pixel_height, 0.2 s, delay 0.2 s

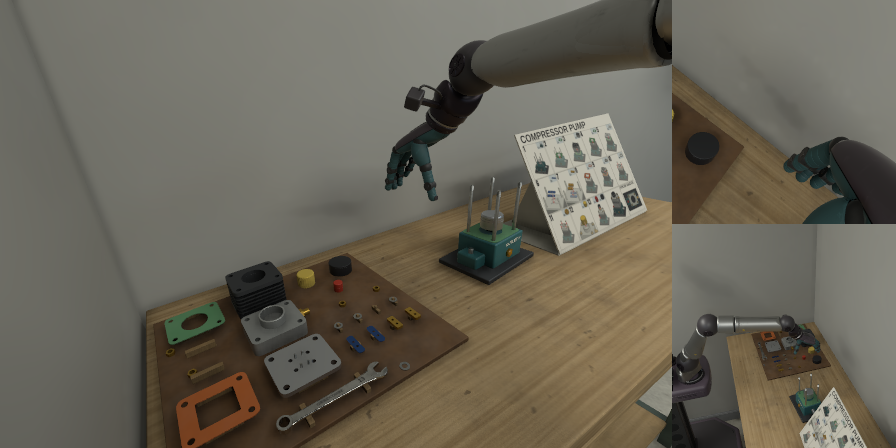R 130 208 627, -3 100 -5, -56 2 83, 96, tips 15 -11 124, 21 104 125, 4 104 125, -13 105 122, -28 102 104. Base. Camera 417, -3 40 92, 100 9 0

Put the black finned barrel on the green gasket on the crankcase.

R355207189502503498499t500500500i500500500m500500500r500500500l500501499 B500500500
